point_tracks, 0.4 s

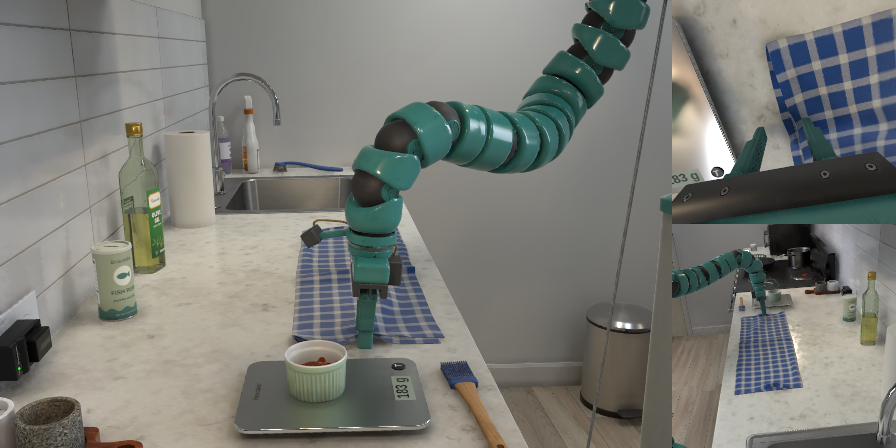R 40 154 969, -6 96 27, -1 -27 96, 50. Camera 1327, -2 -97 -25
0: (369.2, 250.8, 0.937)
1: (364.2, 340.7, 0.936)
2: (361.9, 319.9, 1.003)

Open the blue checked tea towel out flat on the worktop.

0: (377.6, 233.8, 0.929)
1: (365.9, 324.6, 0.908)
2: (362.9, 311.5, 0.978)
